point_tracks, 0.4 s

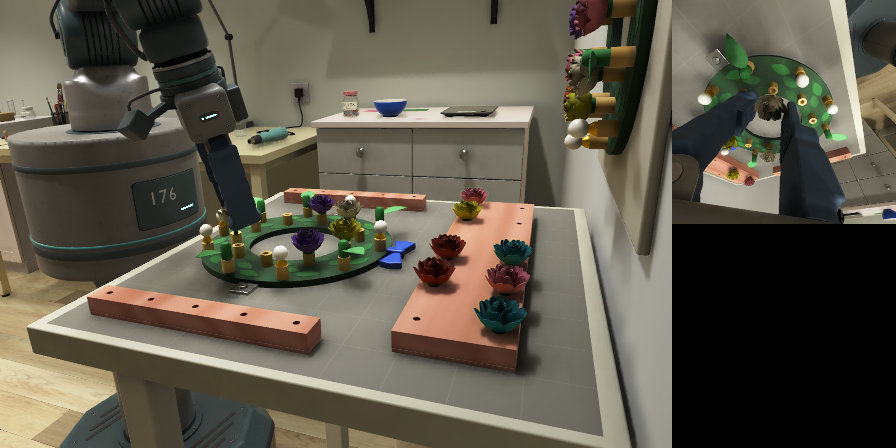R -117 -19 600, 23 85 47, -39 -36 85, 33. Camera 1024, -5 -95 -31
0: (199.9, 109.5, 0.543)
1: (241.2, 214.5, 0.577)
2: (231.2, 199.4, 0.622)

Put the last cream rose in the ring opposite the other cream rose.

0: (201.0, 116.9, 0.547)
1: (241.5, 220.2, 0.583)
2: (232.3, 205.7, 0.625)
